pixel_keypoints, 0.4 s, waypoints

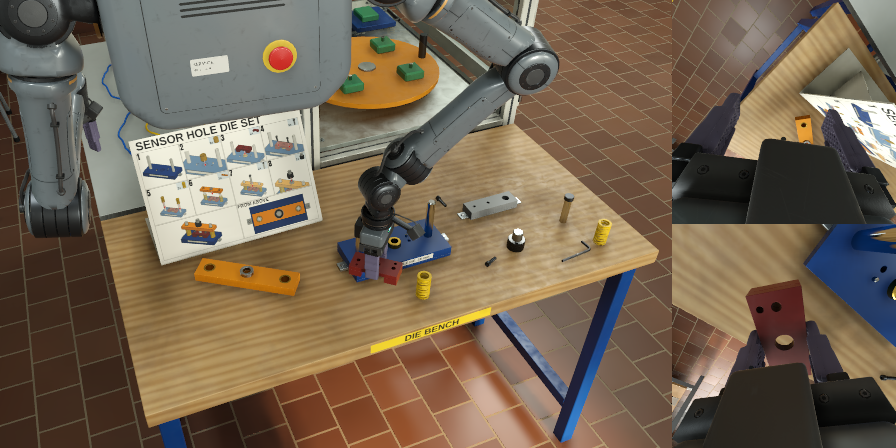R 87 89 1501, 1 76 64, 34 -61 72, 48. L -552 -143 1459, 1 77 64, 56 -53 63, 94. Base. Camera 1144, 0 -77 -64

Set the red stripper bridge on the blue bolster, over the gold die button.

R564453545565528545559503540 L225324500 B500500500
